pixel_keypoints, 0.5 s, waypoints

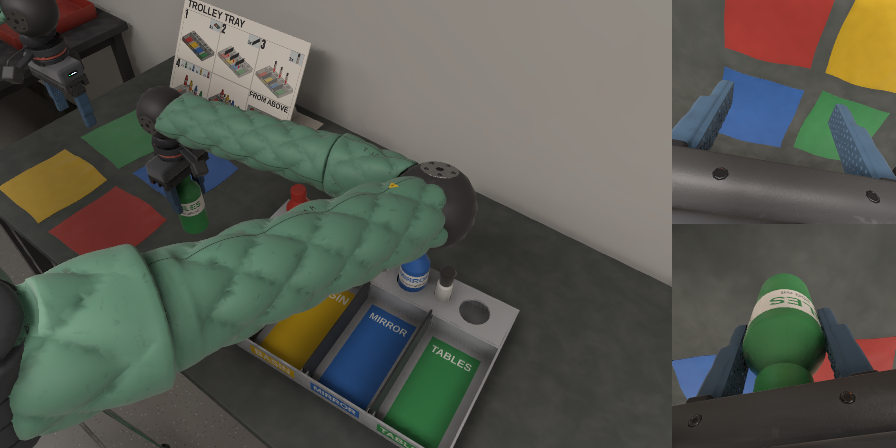R -296 -53 1072, 0 67 74, -54 63 -56, 55. L -514 -222 1052, 0 67 75, -81 -44 39, 80. Base. Camera 922, 0 -67 -75

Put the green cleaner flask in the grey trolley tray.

R418431420436485426415518428 L216250500 B500500500
